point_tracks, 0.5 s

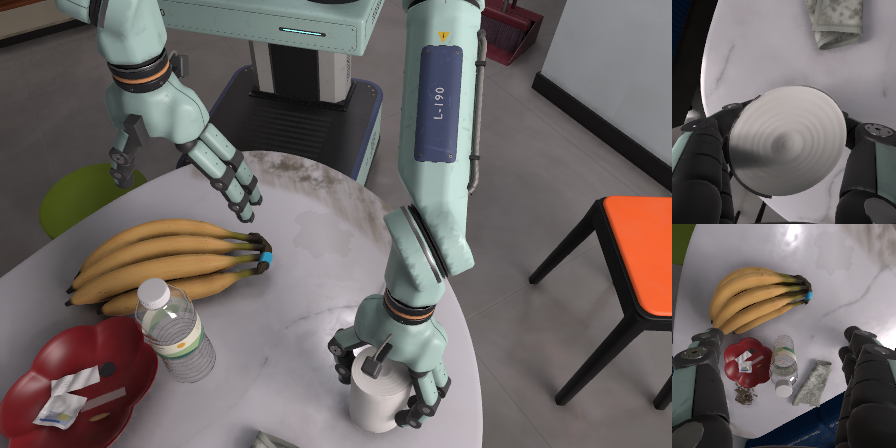R -201 -47 673, 1 62 79, 97 20 -16, 152, tips 0 -92 177, 15 90 178, -15 90 178. L 63 230 697, -11 76 63, -87 -39 31, 73, tips 0 53 176, 15 -40 179, -15 -46 178. Camera 1228, -1 -62 -79
0: (158.3, 117.3, 0.579)
1: (125.5, 176.1, 0.687)
2: (244.4, 200.0, 0.659)
3: (0.000, -0.092, 0.177)
4: (0.015, 0.090, 0.178)
5: (-0.015, 0.090, 0.178)
10: (397.2, 335.8, 0.620)
11: (350.8, 373.8, 0.711)
12: (411.4, 407.0, 0.682)
13: (0.000, 0.053, 0.176)
14: (0.015, -0.040, 0.179)
15: (-0.015, -0.046, 0.178)

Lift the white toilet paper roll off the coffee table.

0: (158.4, 117.3, 0.579)
1: (125.5, 176.1, 0.687)
2: (244.5, 200.0, 0.659)
10: (401.4, 321.1, 0.603)
11: (340.1, 354.8, 0.700)
12: (430.3, 403.4, 0.658)
13: (0.000, 0.073, 0.176)
14: (0.015, -0.067, 0.178)
15: (-0.015, -0.067, 0.178)
